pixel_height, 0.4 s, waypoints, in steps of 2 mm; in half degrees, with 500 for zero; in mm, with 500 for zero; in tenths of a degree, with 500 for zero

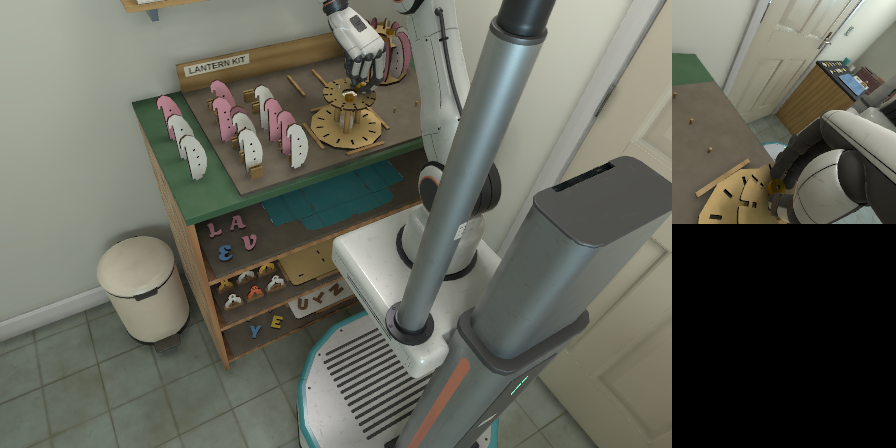R 111 689 1100, 1 100 1, 80 0 -60, 15, tips 20 48 177, 34 86 178, 9 83 177, -14 57 84, -30 57 76. Base. Camera 1699, 5 75 65, 100 -7 0

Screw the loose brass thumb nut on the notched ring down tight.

R360082505499528501506t500497500i500503500m500504500r500499502l500499502 B500500500
